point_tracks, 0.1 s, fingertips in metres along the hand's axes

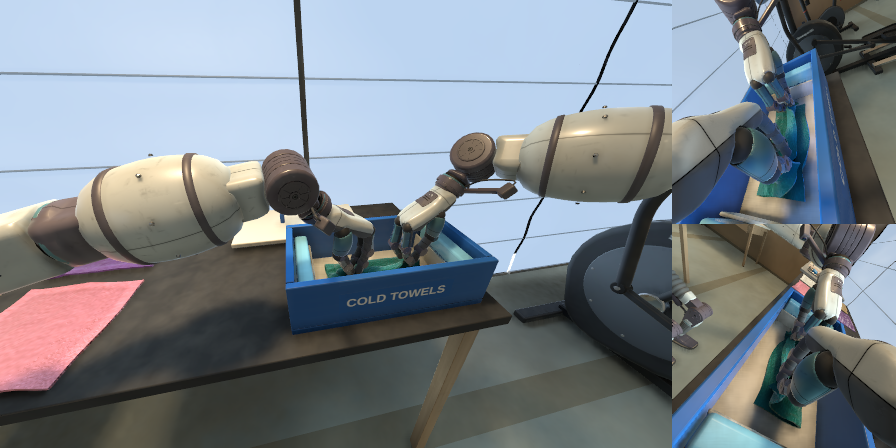R 187 79 542, 1 88 47, -98 10 -17, 0, tips 22 56 150, 29 67 153, 6 68 153. L 36 99 510, 2 87 49, -80 30 -51, 0, tips 23 -53 151, 30 -72 154, 7 -67 152. Base. Head -11 29. Camera 409, 0 -88 -48
0: (420.7, 210.5, 0.485)
1: (416.1, 255.0, 0.543)
2: (408.5, 256.1, 0.540)
3 thumb: (0.022, 0.056, 0.150)
4 index: (0.029, 0.067, 0.153)
5 middle: (0.006, 0.068, 0.153)
10: (351.6, 220.2, 0.451)
11: (347.4, 268.4, 0.505)
12: (354.1, 264.8, 0.515)
13 thumb: (0.023, -0.053, 0.151)
14 index: (0.030, -0.072, 0.154)
15 middle: (0.007, -0.067, 0.152)
base: (0.000, 0.000, 0.000)
head: (-0.200, 0.499)

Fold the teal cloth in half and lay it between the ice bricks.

0: (420.8, 207.4, 0.485)
1: (416.2, 252.3, 0.543)
2: (408.6, 253.4, 0.540)
3 thumb: (0.025, 0.077, 0.140)
4 index: (0.030, 0.051, 0.146)
5 middle: (0.007, 0.060, 0.149)
10: (350.1, 215.6, 0.455)
11: (345.3, 264.1, 0.508)
12: (352.2, 260.8, 0.518)
13 thumb: (0.025, -0.077, 0.140)
14 index: (0.029, -0.053, 0.146)
15 middle: (0.007, -0.061, 0.149)
head: (-0.201, 0.499)
